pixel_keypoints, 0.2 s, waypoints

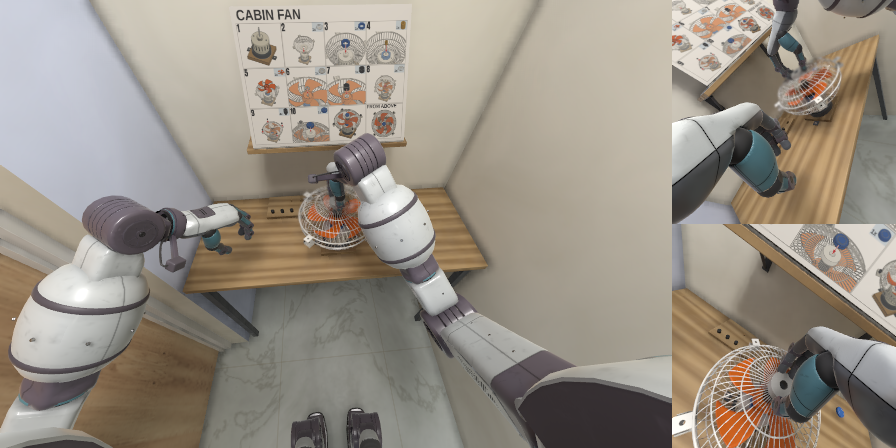R 3 -79 701, -2 63 78, -18 -77 61, 40, tips 21 27 153, 33 87 155, 9 88 155. L -274 45 612, -2 51 86, -58 69 -43, 38, tips 21 -29 153, 34 -88 155, 9 -87 154. Base. Head -5 51. Camera 732, 0 -63 -78

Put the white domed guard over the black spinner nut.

R502416503502470510499455497t501517496i499491498m500492497 L380488499390537496408510502t500500500m500500501 B500500500 E500500
